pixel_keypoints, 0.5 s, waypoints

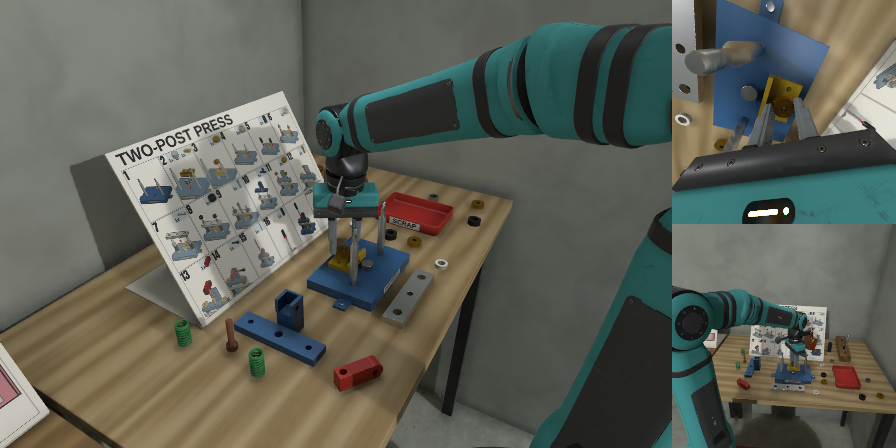R 15 41 872, -1 86 51, -100 1 -5, 28. Camera 530, 1 -86 -51

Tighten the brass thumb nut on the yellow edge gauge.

R509445500525534493491529506
